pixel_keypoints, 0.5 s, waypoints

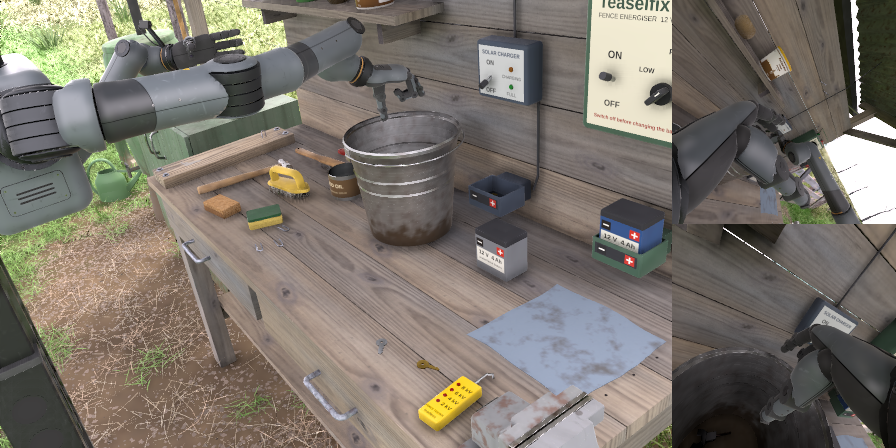R 155 -278 1395, 41 66 63, 87 -50 -4, 59, tips 17 -5 124, 28 98 125, 6 44 75, -13 41 66. L -284 -424 1407, 55 18 -82, -82 33 -48, 96, tips 17 13 122, 29 -106 124, 6 -107 125, -18 -107 121. Camera 1614, -15 -87 -47

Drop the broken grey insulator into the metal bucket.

R524226453527311456562280455t500492498i501508499m500500500r500501500 L360233500
